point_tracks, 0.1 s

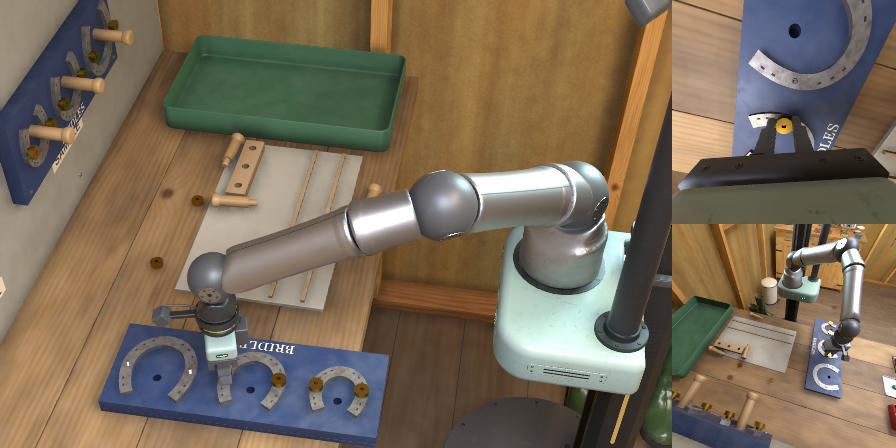R -185 243 1662, 0 73 69, -16 -68 72, 22. Base. Camera 1373, 0 -72 -69
0: (217.5, 321.8, 1.580)
1: (224.3, 379.7, 1.647)
2: (222.3, 359.7, 1.678)
base: (0.000, 0.000, 0.000)

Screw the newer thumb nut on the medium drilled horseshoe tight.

0: (217.4, 321.7, 1.580)
1: (223.7, 374.2, 1.655)
2: (222.8, 364.7, 1.670)
